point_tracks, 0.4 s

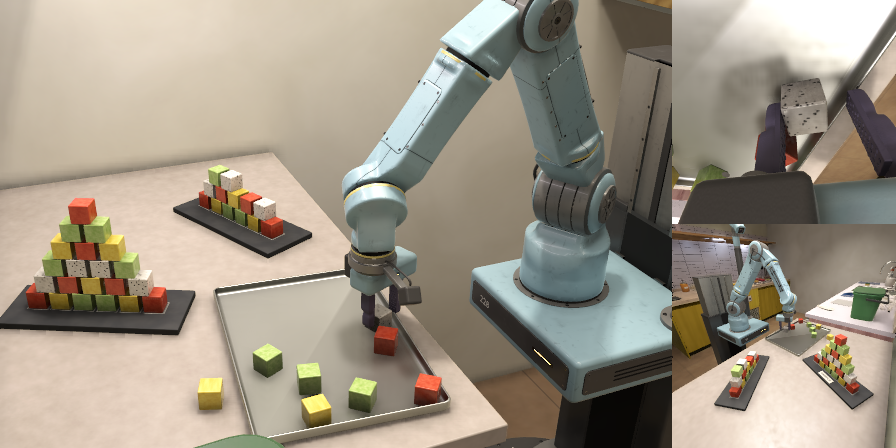R 52 138 1136, 0 90 45, 72 -31 62, 47. Base. Camera 1543, 0 -89 -45
0: (372.0, 244.6, 1.082)
1: (354.4, 324.4, 1.115)
2: (385.3, 307.2, 1.156)
base: (0.000, 0.000, 0.000)

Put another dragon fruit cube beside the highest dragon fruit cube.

0: (372.1, 244.6, 1.082)
1: (358.5, 322.2, 1.120)
2: (381.5, 309.4, 1.151)
